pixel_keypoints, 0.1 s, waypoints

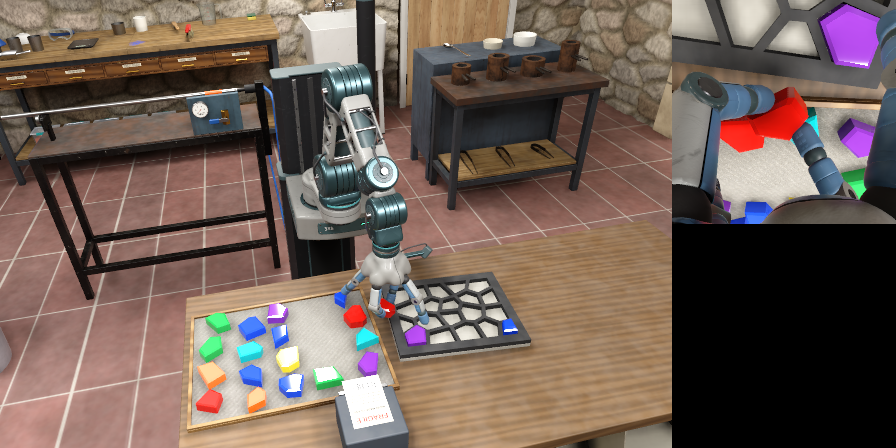R 117 191 1230, 5 84 55, -51 49 -71, 28, tips 0 -24 156, 97 0 156, 0 23 157, -109 0 151. Base. Camera 1729, -5 -83 -55

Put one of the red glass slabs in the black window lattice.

R579543526583599516572605535t500519491i500500500m500470482r500500500 B501500500
